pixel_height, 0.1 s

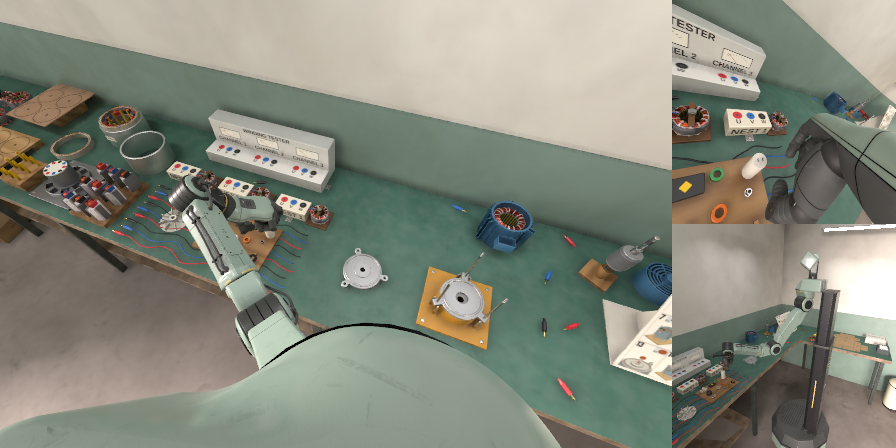R -221 738 517, 1 100 2, 92 -1 39, 23, tips 22 27 129, 22 86 130, 8 52 89, -13 48 80. Base. Head 19 54. Camera 848, 0 81 58, 100 0 0

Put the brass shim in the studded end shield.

R246240079499502501499t500500500i500500500m500500500r500500500 B500500500 E499500
